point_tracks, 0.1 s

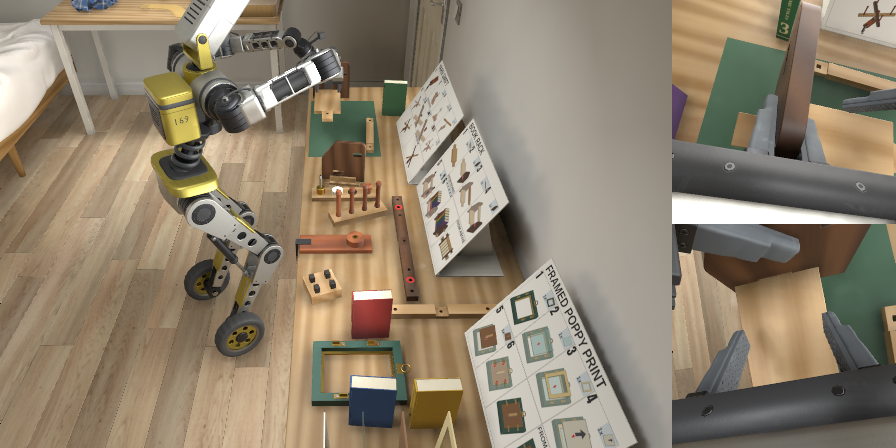R -31 -519 2022, -1 27 96, 100 -1 2, 72. L -19 -585 2071, 71 54 46, 1 65 -76, 14. Base. Camera 1068, 0 -76 -65
0: (327.0, 70.9, 1.906)
1: (315.1, 87.9, 2.021)
2: (339.0, 87.9, 2.023)
10: (307.9, 53.3, 2.015)
11: (330.2, 76.1, 2.058)
12: (330.2, 72.3, 2.084)
base: (0.000, 0.000, 0.000)

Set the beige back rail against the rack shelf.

0: (334.5, 70.0, 1.880)
1: (325.4, 87.5, 1.995)
2: (343.2, 87.5, 1.996)
10: (307.8, 53.0, 2.015)
11: (330.1, 75.0, 2.062)
12: (330.1, 72.8, 2.078)
